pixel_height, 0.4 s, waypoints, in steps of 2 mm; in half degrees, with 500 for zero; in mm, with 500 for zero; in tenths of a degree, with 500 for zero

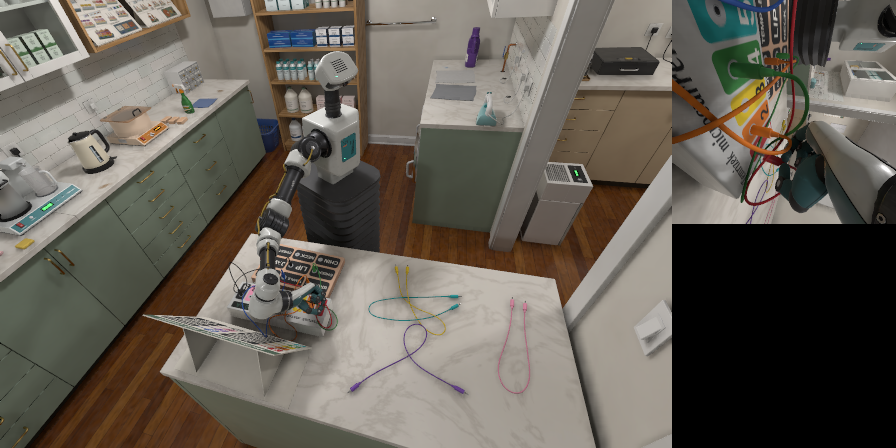R -121 919 589, 76 61 -22, 28 0 96, 0, tips 16 39 106, 19 54 109, 7 44 66, -10 42 58, -22 41 53. Base. Camera 1898, -6 68 73, 100 9 0

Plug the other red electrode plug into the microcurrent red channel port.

R324307488501500501500t503510495i501490494m500500501r500500500l501500500 B500500500
